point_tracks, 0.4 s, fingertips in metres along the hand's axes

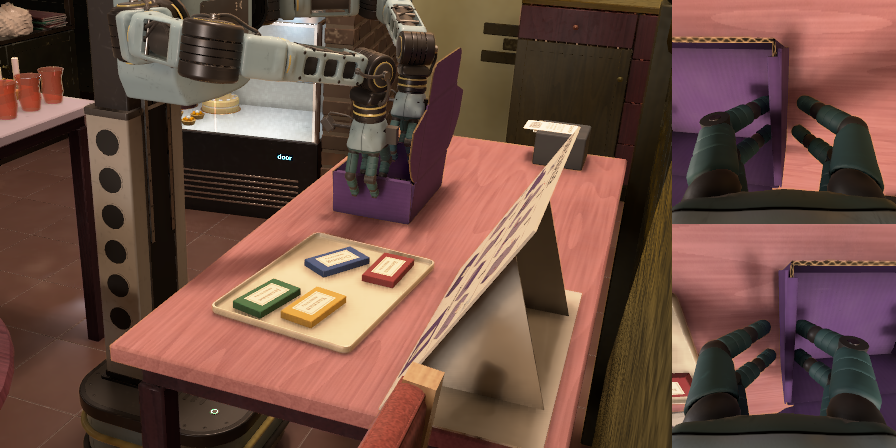R 60 -70 1515, 0 88 47, 36 -44 82, 23, tips 18 -21 130, 19 18 128, -19 17 129, -19 -17 129. L 145 -144 1719, -7 95 30, 36 -26 90, 22, tips 19 21 129, 19 -18 128, -19 -18 129, -19 17 128. Base. Camera 1366, 3 -92 -39
0: (368.4, 124.1, 1.459)
1: (363.4, 189.9, 1.498)
2: (371.2, 180.5, 1.533)
3 thumb: (0.018, -0.021, 0.130)
4 index: (0.019, 0.018, 0.128)
5 middle: (-0.019, 0.017, 0.129)
6 ring: (-0.019, -0.017, 0.129)
10: (409.8, 97.1, 1.683)
11: (407.1, 152.5, 1.738)
12: (401.3, 156.2, 1.700)
13 thumb: (0.019, 0.021, 0.129)
14 index: (0.019, -0.018, 0.128)
15 middle: (-0.019, -0.018, 0.129)
16 ring: (-0.019, 0.017, 0.128)
base: (0.000, 0.000, 0.000)

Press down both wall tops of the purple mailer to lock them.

0: (372.8, 101.7, 1.432)
1: (370.3, 167.6, 1.485)
2: (380.1, 151.6, 1.525)
3 thumb: (0.018, -0.025, 0.131)
4 index: (0.019, 0.026, 0.131)
5 middle: (-0.019, 0.027, 0.132)
6 ring: (-0.019, -0.025, 0.132)
10: (415.6, 72.5, 1.661)
11: (410.4, 131.9, 1.703)
12: (403.3, 131.4, 1.652)
13 thumb: (0.019, 0.025, 0.131)
14 index: (0.019, -0.026, 0.132)
15 middle: (-0.019, -0.026, 0.132)
16 ring: (-0.019, 0.025, 0.132)
